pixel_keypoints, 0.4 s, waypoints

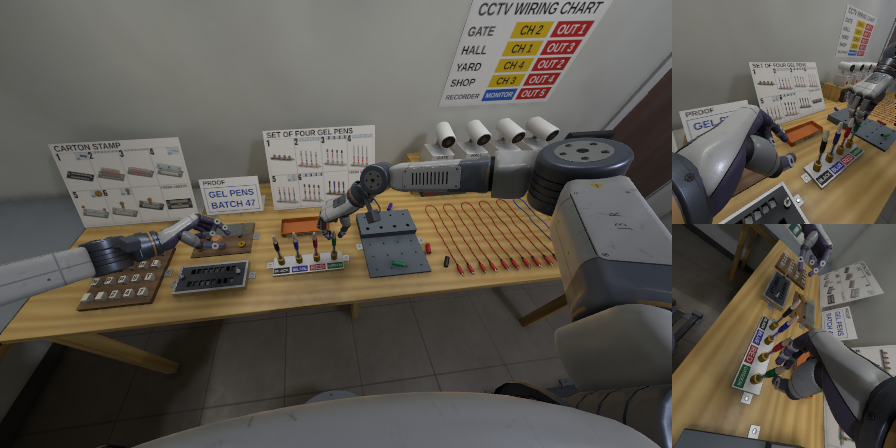R -4 30 663, 0 66 75, -100 -2 2, 17, tips 15 31 125, 23 62 126, 6 63 125, -10 40 66, -21 39 60. L -305 38 606, 72 36 59, -13 91 -40, 10, tips 15 -29 124, 15 -64 125, 7 -44 74, -10 -40 66, -21 -39 60. Base. Head -7 49. Camera 655, 0 -66 -75

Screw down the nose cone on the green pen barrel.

R497470502501510511493517491t500500500i500500500m500500500r500500500l500500500 L337495501385529498389510503t500500500i500500500m500500499l500500500 B500500500
